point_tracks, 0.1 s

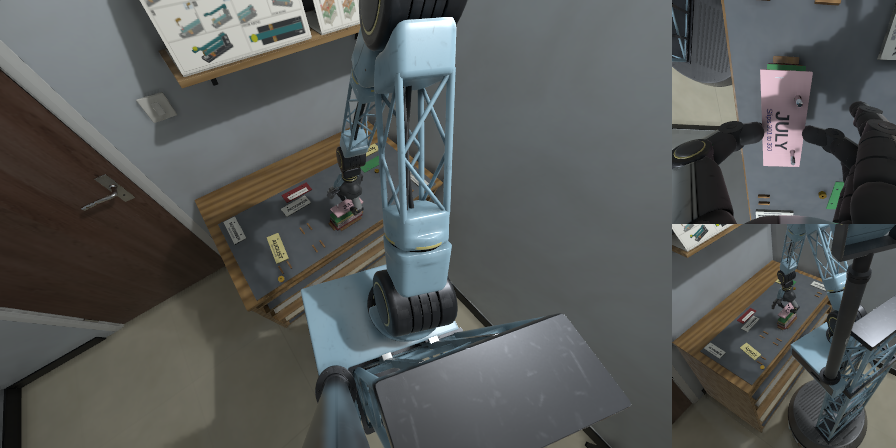R 51 -86 988, 0 50 86, -58 -71 41, 46, tips 0 -37 158, 30 94 177, 0 33 160, -30 94 176. Base. Camera 1736, 0 -50 -86
0: (347.8, 186.0, 0.885)
1: (351.1, 208.7, 0.975)
2: (342.1, 198.6, 1.002)
3: (0.000, -0.037, 0.158)
4: (0.030, 0.094, 0.177)
5: (0.000, 0.033, 0.160)
6: (-0.030, 0.094, 0.176)
base: (0.000, 0.000, 0.000)

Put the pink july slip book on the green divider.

0: (347.6, 190.5, 0.909)
1: (349.8, 211.0, 1.002)
2: (343.1, 203.3, 1.023)
3: (0.000, -0.033, 0.157)
5: (0.000, 0.027, 0.158)
